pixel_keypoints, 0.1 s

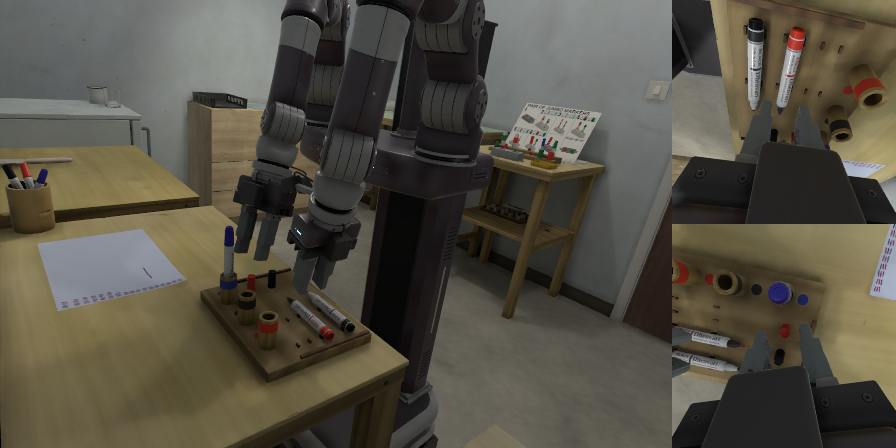R -147 45 740, -26 96 8, -85 -26 45, 34. L -41 91 678, -25 81 53, -80 13 -59, 28. Base. Camera 1155, 10 -93 -35

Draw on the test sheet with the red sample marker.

R432455509428561509404547509 L490512511 B500500500
